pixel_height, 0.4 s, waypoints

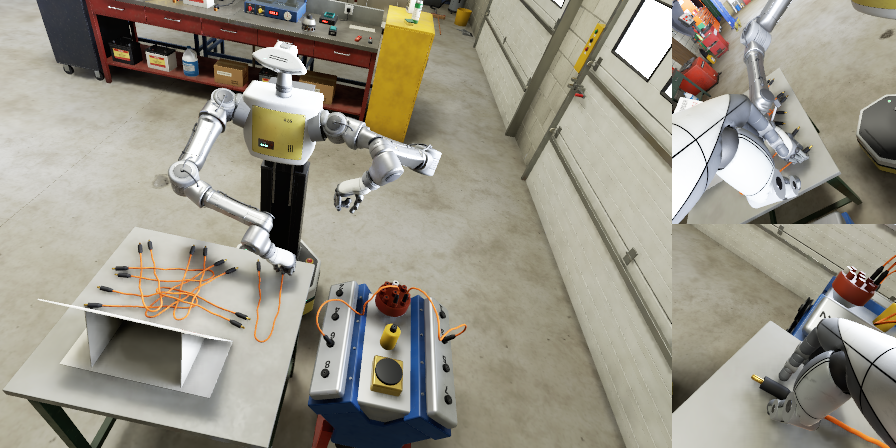R -37 1182 1022, -1 99 17, 100 1 0, 15, tips 15 29 134, 16 72 135, 7 47 80, -11 43 71. L 157 857 1044, 3 100 3, 99 -3 -11, 15, tips 15 -29 134, 16 -73 135, 7 -46 80, -11 -44 71. Base. Camera 1200, 10 66 74, 99 -14 0

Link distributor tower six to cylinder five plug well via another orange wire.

R283269015500500500497t501504500i500497500m500500501r500500500 L345207343500500500501t500500500i500500500m500500499r500500500 B500500500
